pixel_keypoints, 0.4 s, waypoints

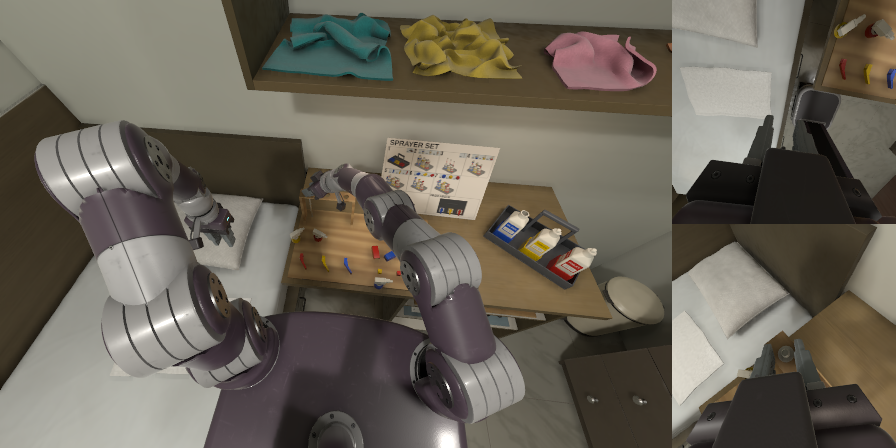R -97 -127 937, -57 5 82, 59 -67 45, 30. L -312 45 715, 0 56 83, 99 10 -7, 30. Base. Camera 909, 0 -55 -84

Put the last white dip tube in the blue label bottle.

R489438504467453504476441504 L370485499397524499380521499 B500500500
